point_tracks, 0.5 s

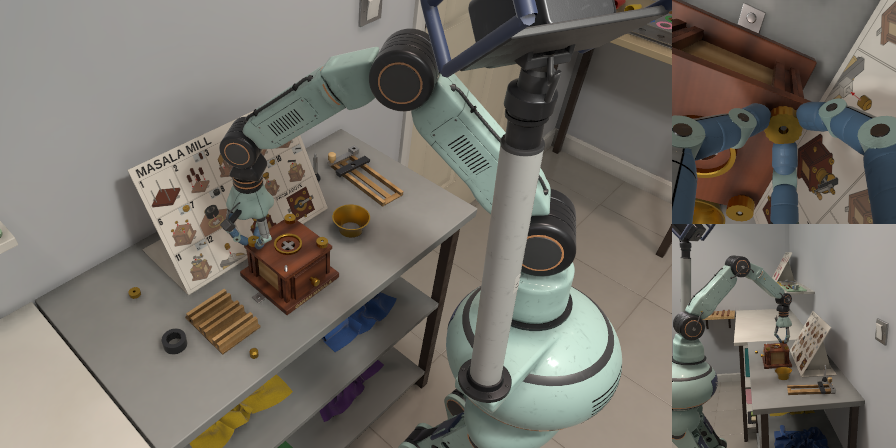R -176 30 1321, -2 73 69, -61 -55 57, 19, tips 0 -19 146, 17 9 146, -13 8 146. Base. Camera 1049, 2 -73 -68
0: (248.5, 194.8, 1.239)
1: (257.9, 242.4, 1.310)
2: (248.0, 232.1, 1.332)
3: (0.000, -0.019, 0.146)
4: (0.017, 0.009, 0.146)
5: (-0.013, 0.008, 0.146)
base: (0.000, 0.000, 0.000)

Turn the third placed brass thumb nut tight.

0: (249.2, 195.3, 1.238)
1: (250.4, 241.3, 1.312)
2: (256.9, 234.3, 1.328)
3: (0.000, -0.010, 0.142)
4: (0.003, 0.002, 0.140)
5: (-0.004, -0.001, 0.140)
